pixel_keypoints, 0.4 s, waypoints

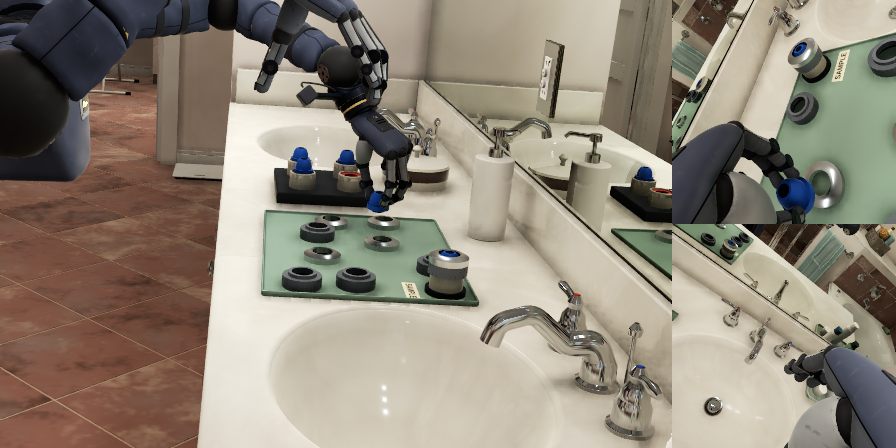R -19 -147 1025, -8 95 29, 100 8 2, 96, tips 15 -12 123, 21 106 124, 4 106 125, -13 107 122, -28 104 102. L 72 -46 1577, -2 93 36, -76 -24 60, 22, tips 14 -26 124, 25 -63 126, 7 -63 124, -10 -41 56, -22 -41 51. Base. Camera 497, 8 -95 -29

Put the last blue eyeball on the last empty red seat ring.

R490131500427287500535301500 L534322565523421558537423570t503488497i498508498m500504499r500498499l500499500 B500500500
